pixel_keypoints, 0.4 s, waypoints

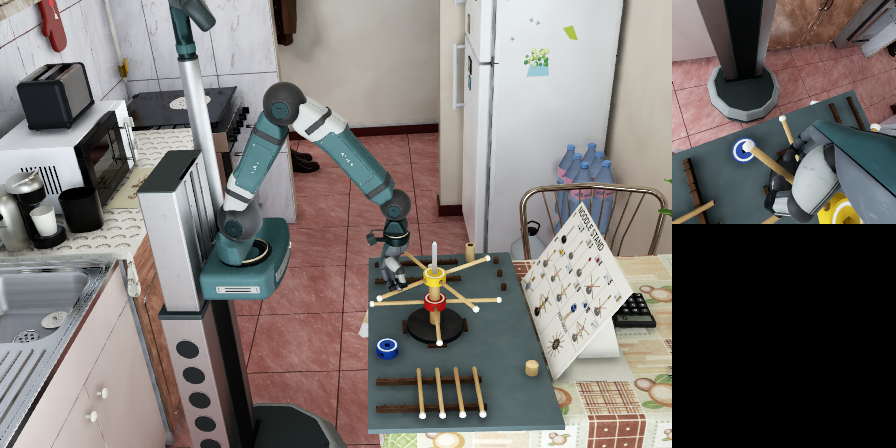R 160 174 1726, 30 95 -9, -28 18 94, 12, tips 17 28 107, 18 66 108, 6 44 71. Base. Camera 1192, -8 -87 -50

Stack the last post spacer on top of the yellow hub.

R546532500563598503560599498t500500500i500499500m500500503 B500500500
